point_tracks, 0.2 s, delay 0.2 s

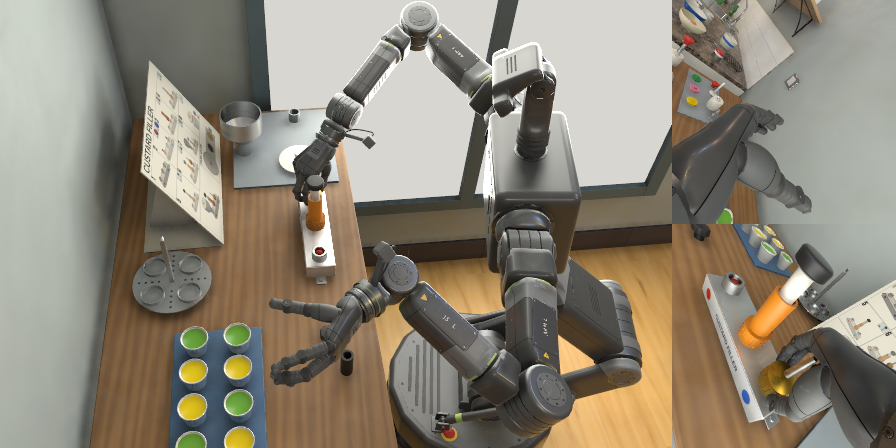R -59 -75 1753, -11 74 66, -66 44 -61, 40, tips 15 19 124, 24 74 125, 7 74 125, -10 41 57, -21 40 52. L -89 171 1070, -100 4 -8, -9 -75 65, 96, tips 15 12 123, 21 -106 124, 4 -106 125, -13 -107 122, -28 -104 102. Base. Camera 1302, 1 -68 -73
0: (315.7, 154.4, 1.674)
1: (319.5, 188.2, 1.772)
2: (303.0, 198.2, 1.735)
3: (0.015, 0.019, 0.124)
4: (0.024, 0.074, 0.125)
5: (0.007, 0.074, 0.125)
6: (-0.010, 0.041, 0.057)
7: (-0.021, 0.040, 0.052)
10: (354.9, 330.4, 1.080)
11: (275.8, 303.4, 1.108)
12: (278.3, 368.4, 1.032)
13: (0.015, 0.012, 0.123)
14: (0.021, -0.106, 0.124)
15: (0.004, -0.106, 0.125)
16: (-0.013, -0.107, 0.122)
17: (-0.028, -0.104, 0.102)
base: (0.000, 0.000, 0.000)

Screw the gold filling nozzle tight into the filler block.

0: (318.1, 156.7, 1.670)
1: (320.5, 192.1, 1.762)
2: (303.7, 194.9, 1.746)
3: (0.018, 0.037, 0.121)
4: (0.023, 0.063, 0.123)
5: (0.006, 0.064, 0.123)
6: (-0.010, 0.042, 0.057)
10: (354.8, 329.9, 1.080)
11: (275.7, 302.9, 1.108)
12: (278.2, 367.8, 1.032)
